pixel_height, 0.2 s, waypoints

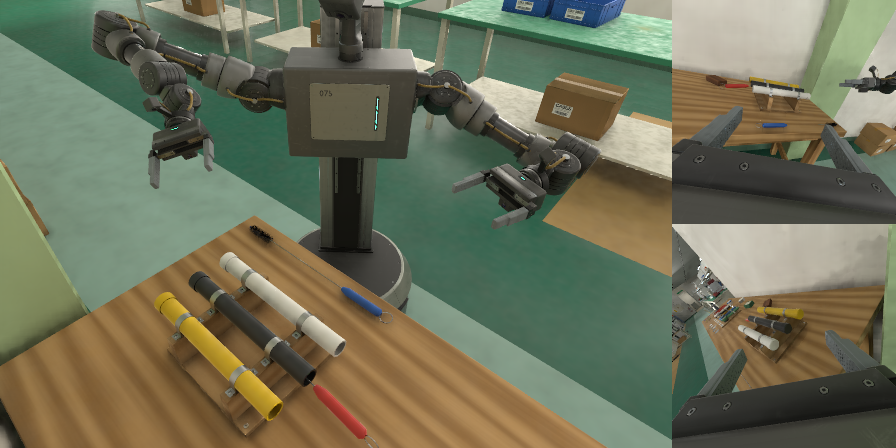R -318 484 737, 20 29 -94, -95 29 -11, 110. L 281 506 664, -90 7 -44, -44 -4 90, 110. Camera 689, 0 64 77, 100 0 0

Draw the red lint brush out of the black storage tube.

R182180185 L474211163
